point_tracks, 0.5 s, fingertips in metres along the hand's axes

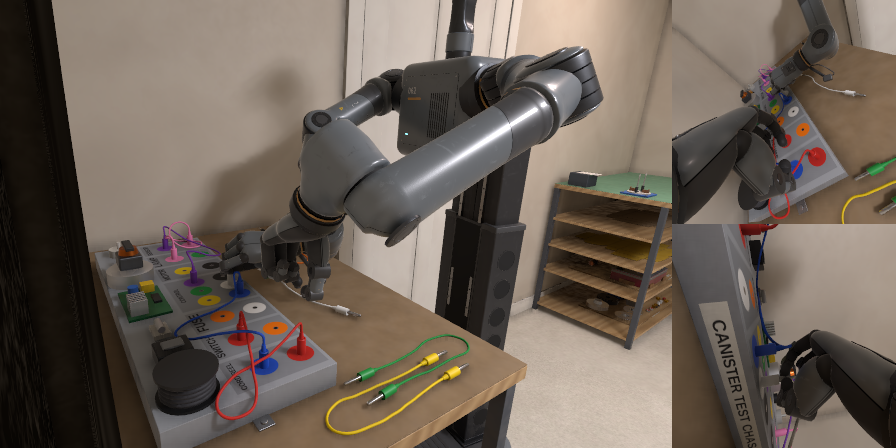R -227 95 845, -81 44 38, -52 -24 -82, 0, tips 16 38 106, 25 53 106, 6 45 64, -14 43 56. L -52 96 562, -4 96 27, 62 24 -75, 9, tips 17 -28 107, 26 -64 109, 6 -44 75, -13 -40 67. Base. Camera 408, 4 -96 -28
0: (269.0, 244.6, 0.799)
1: (229.4, 269.5, 0.853)
2: (222.3, 268.1, 0.837)
3 thumb: (0.016, 0.038, 0.106)
4 index: (0.025, 0.053, 0.106)
5 middle: (0.006, 0.045, 0.064)
6 ring: (-0.014, 0.043, 0.056)
10: (298.9, 208.1, 0.529)
11: (303.7, 296.2, 0.551)
12: (292.0, 288.4, 0.573)
13 thumb: (0.017, -0.028, 0.107)
14 index: (0.026, -0.064, 0.109)
15 middle: (0.006, -0.044, 0.075)
16 ring: (-0.013, -0.040, 0.067)
base: (0.000, 0.000, 0.000)

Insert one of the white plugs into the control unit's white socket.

0: (269.0, 248.5, 0.799)
1: (230.1, 273.3, 0.855)
2: (222.8, 272.2, 0.838)
3 thumb: (0.018, 0.045, 0.103)
4 index: (0.023, 0.044, 0.104)
6 ring: (-0.013, 0.042, 0.056)
10: (295.2, 210.7, 0.526)
11: (300.7, 299.1, 0.548)
12: (288.9, 291.1, 0.570)
14 index: (0.026, -0.065, 0.109)
base: (0.000, 0.000, 0.001)
